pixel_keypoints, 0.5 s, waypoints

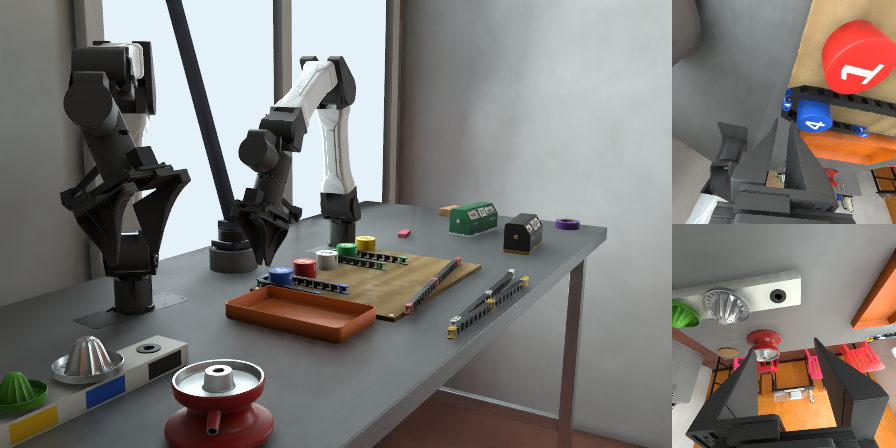R -273 38 959, 42 91 -5, 47 -17 87, 75. L -134 67 1346, -24 96 -17, 85 12 -51, 16. Camera 388, 1 -98 -20

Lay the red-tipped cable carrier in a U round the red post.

R262420500271551500321530500 L486441493486534487464531492
